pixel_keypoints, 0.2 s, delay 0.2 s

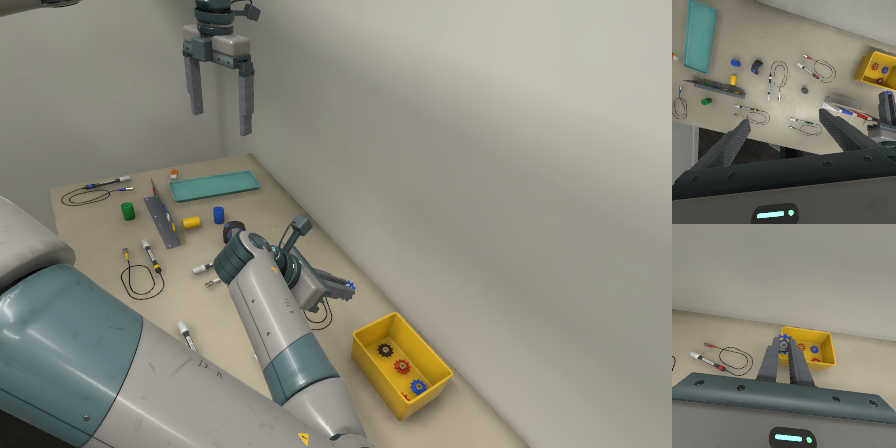R 15 129 772, 58 29 76, 55 55 -63, 17. L -240 -221 812, -12 79 60, 83 41 -37, 128. Base. Camera 830, 12 -79 -60

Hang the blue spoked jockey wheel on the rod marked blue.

R408618487459596470467612475 L381251500411358500360325500 B500500500
